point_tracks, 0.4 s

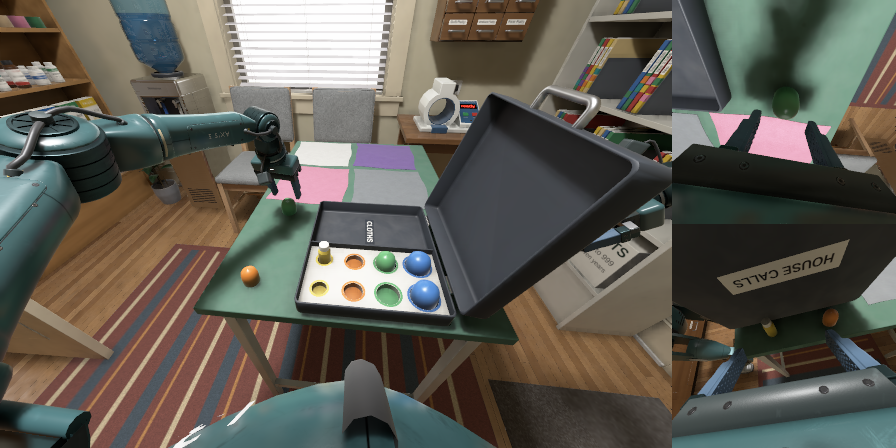R 400 4 433, -77 43 47, 11 -64 76, 110. L -143 -91 651, 8 57 81, -96 -17 21, 62. Base. Head 6 40. Camera 421, 0 -76 -65
0: (631.9, 194.5, 0.376)
1: (567.7, 250.2, 0.383)
2: (526.5, 205.5, 0.482)
10: (272.7, 157.5, 0.554)
11: (272.4, 189.3, 0.660)
12: (298.6, 193.4, 0.643)
base: (0.000, 0.000, 0.000)
head: (0.098, 0.701)

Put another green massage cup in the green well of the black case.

10: (275.2, 170.4, 0.578)
11: (274.5, 199.4, 0.684)
12: (299.7, 203.6, 0.666)
